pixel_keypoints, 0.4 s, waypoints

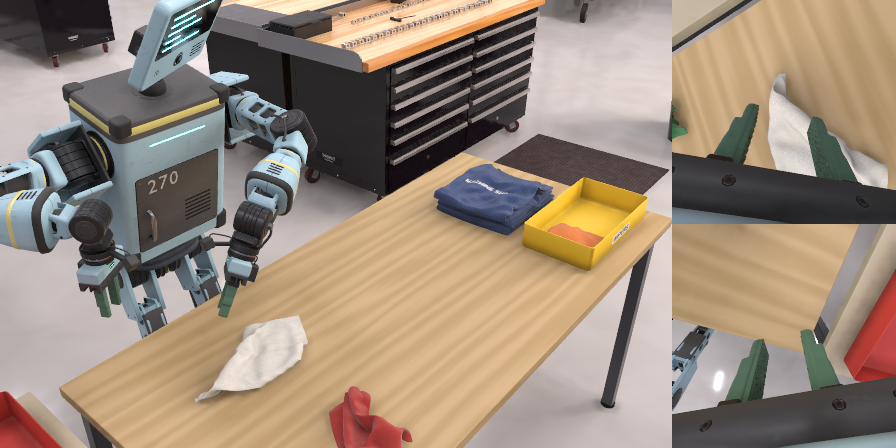R -480 173 1472, 2 86 51, -21 50 -84, 34. L -251 187 1547, -33 94 10, -19 -17 97, 50. Base. Camera 1138, -2 -86 -51

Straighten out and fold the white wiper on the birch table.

L406540498392608500390621504 B500500500
